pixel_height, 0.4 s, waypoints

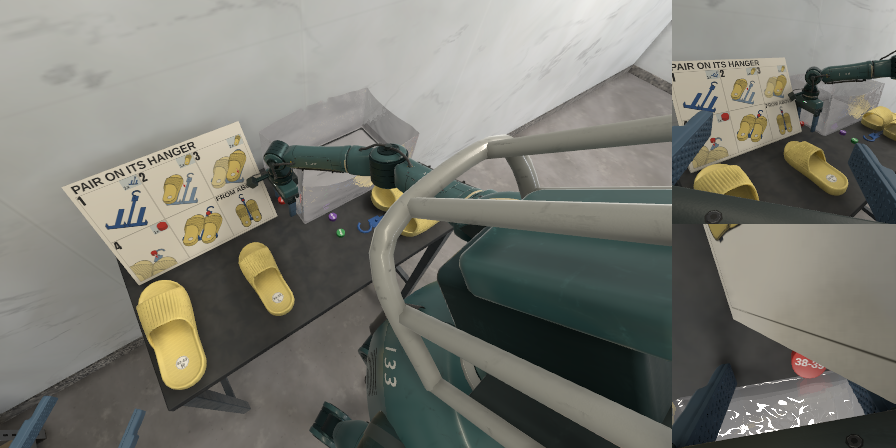R -131 817 597, 0 100 -1, -57 1 82, 81. L -317 516 13, 12 7 99, 99 12 -12, 110. Base. Camera 830, 3 84 54, 100 -4 0

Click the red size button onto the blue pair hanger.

R284202011500500500460 L091412313
